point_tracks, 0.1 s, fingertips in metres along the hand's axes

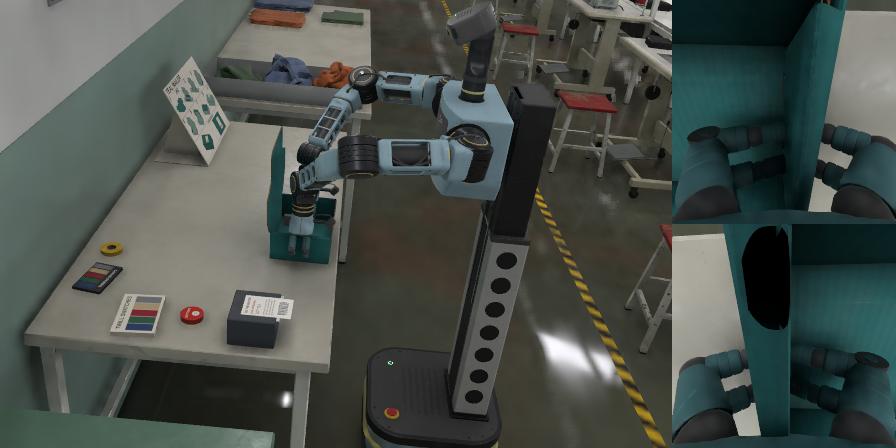R -91 -14 2135, -8 85 52, -7 51 -86, 4, tips 19 -11 106, 19 9 105, -19 9 105, -19 -11 106. L -103 90 1918, -9 90 42, -5 42 -91, 6, tips 19 19 110, 19 -3 101, -19 -4 101, -19 16 108. Base. Camera 1807, 8 -87 -48
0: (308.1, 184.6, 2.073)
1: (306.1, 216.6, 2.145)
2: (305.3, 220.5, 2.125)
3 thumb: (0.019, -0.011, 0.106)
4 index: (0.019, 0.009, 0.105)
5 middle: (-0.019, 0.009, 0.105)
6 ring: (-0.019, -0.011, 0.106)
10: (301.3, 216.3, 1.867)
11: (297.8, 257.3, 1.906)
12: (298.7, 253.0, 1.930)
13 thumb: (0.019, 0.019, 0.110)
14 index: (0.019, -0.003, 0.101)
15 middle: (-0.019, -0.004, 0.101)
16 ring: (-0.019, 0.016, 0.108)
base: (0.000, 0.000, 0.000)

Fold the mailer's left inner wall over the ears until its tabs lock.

0: (308.0, 186.2, 2.076)
1: (306.1, 218.1, 2.148)
2: (305.4, 221.5, 2.131)
3 thumb: (0.019, -0.006, 0.103)
4 index: (0.019, 0.003, 0.101)
5 middle: (-0.019, 0.002, 0.100)
6 ring: (-0.019, -0.001, 0.099)
10: (300.6, 220.5, 1.862)
11: (297.7, 259.8, 1.911)
12: (298.4, 256.1, 1.929)
13 thumb: (0.019, 0.016, 0.109)
14 index: (0.019, 0.001, 0.100)
15 middle: (-0.019, -0.001, 0.100)
16 ring: (-0.019, 0.010, 0.105)
